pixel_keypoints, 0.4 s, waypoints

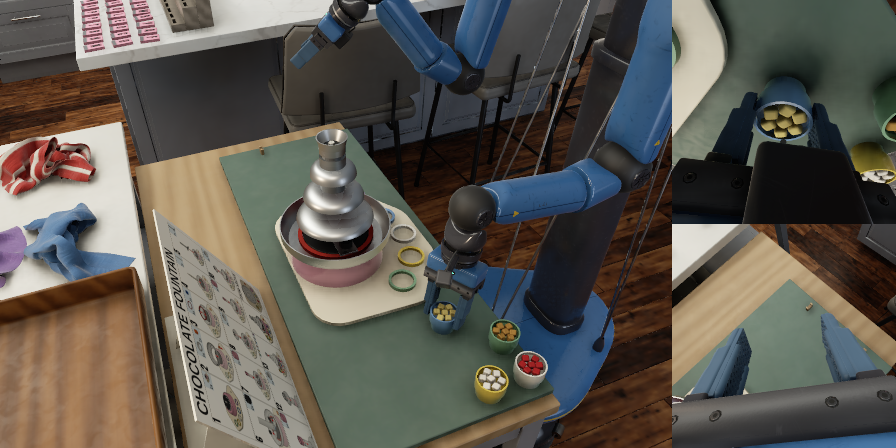R -73 -382 1237, -66 44 61, 25 -63 73, 68. L 200 165 1014, -10 85 51, 78 39 -49, 51. Base. Camera 835, -3 -76 -64

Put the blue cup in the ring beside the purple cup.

R502193500 L621541493622634495593610491 B500500500
